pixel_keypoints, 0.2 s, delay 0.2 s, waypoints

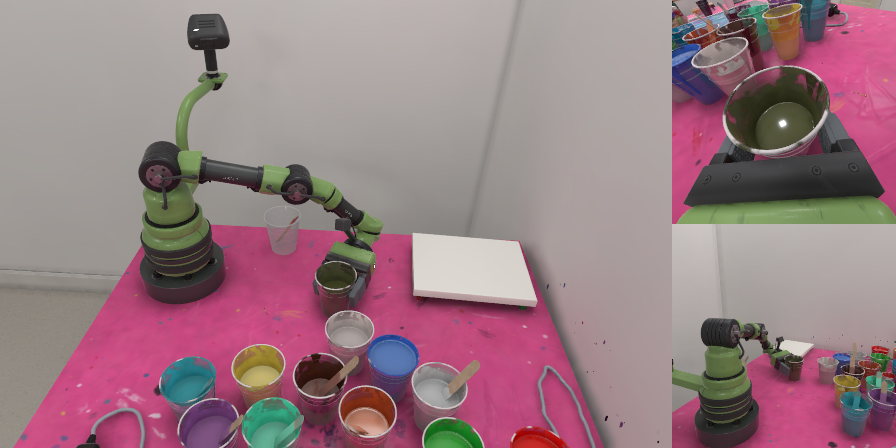R 0 136 979, -43 71 -56, -90 -26 35, 70. Camera 728, 2 -81 -58

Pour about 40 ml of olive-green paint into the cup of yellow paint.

R522531497517605498481586495
